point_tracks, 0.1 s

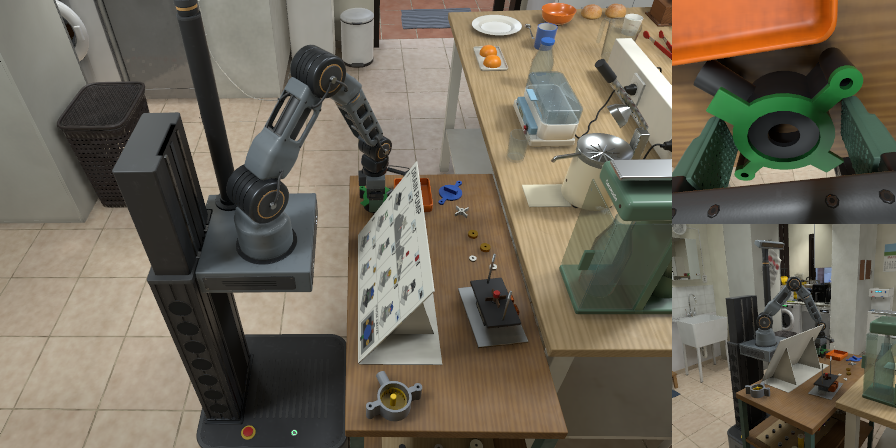R 117 -81 1607, 5 72 69, 1 69 -72, 88. Base. Camera 1964, -4 -73 -69
0: (374.0, 164.3, 1.524)
1: (373.0, 184.7, 1.646)
2: (375.1, 208.1, 1.568)
base: (0.000, 0.000, 0.000)

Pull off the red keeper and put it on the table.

0: (374.1, 162.7, 1.520)
1: (373.0, 183.3, 1.642)
2: (375.1, 206.7, 1.564)
